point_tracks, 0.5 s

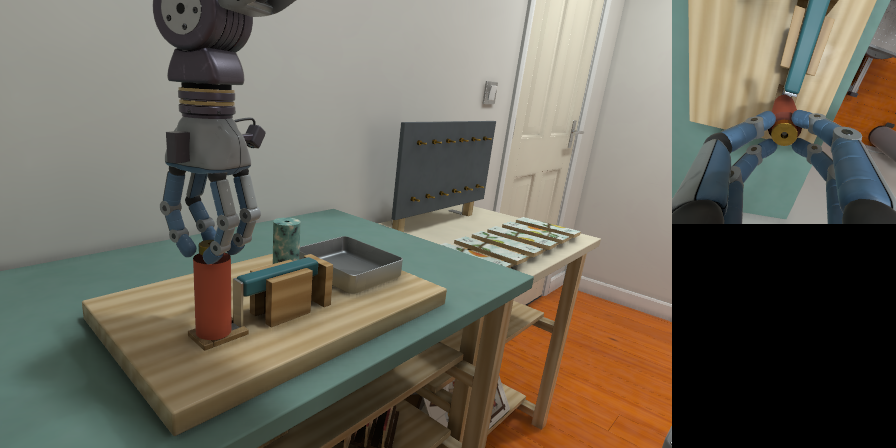R -149 23 541, -6 96 29, 87 19 -46, 17, tips 18 -17 146, 18 17 147, -18 17 147, -18 -17 147. Base. Camera 347, 6 -95 -29
0: (207.4, 141.5, 0.506)
1: (198.7, 239.4, 0.549)
2: (221.8, 245.9, 0.532)
3: (0.018, -0.017, 0.146)
4: (0.018, 0.017, 0.147)
5: (-0.018, 0.017, 0.147)
6: (-0.018, -0.017, 0.147)
base: (0.000, 0.000, 0.000)

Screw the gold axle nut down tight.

0: (207.7, 141.3, 0.507)
1: (201.5, 239.9, 0.548)
2: (219.0, 244.9, 0.535)
3: (0.018, -0.013, 0.146)
4: (0.018, 0.011, 0.147)
5: (-0.018, 0.012, 0.147)
6: (-0.018, -0.012, 0.147)
